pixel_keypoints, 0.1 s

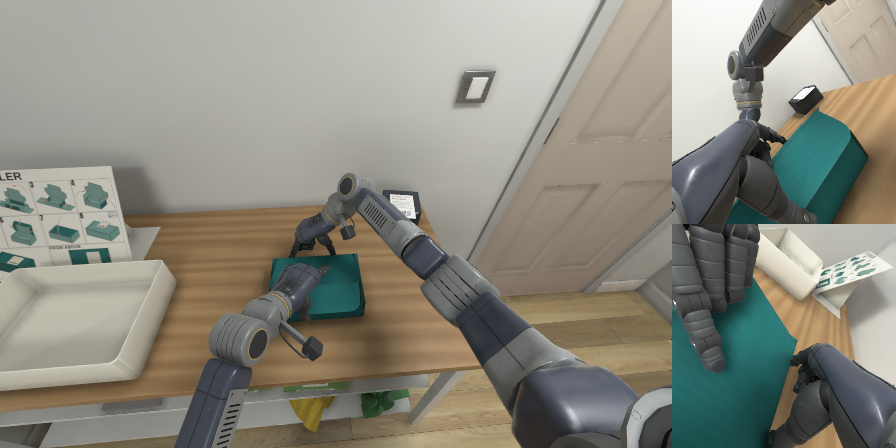R -65 89 755, 0 74 68, -100 4 -4, 70, tips 10 -11 123, 13 106 123, 6 43 74, -10 40 66, -22 40 59. L -45 152 630, 20 36 91, -39 88 -26, 73, tips 22 15 121, 15 -104 124, 6 -42 71, -10 -40 66, -21 -39 60. Base. Camera 653, 0 -72 -69

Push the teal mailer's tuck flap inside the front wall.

R472501495492548496456551494t514498499i508505499m500500500r500500500l500500499 L464569527471613518490569513t487492501i500498500m500499505r500500500l500500500 B500500500
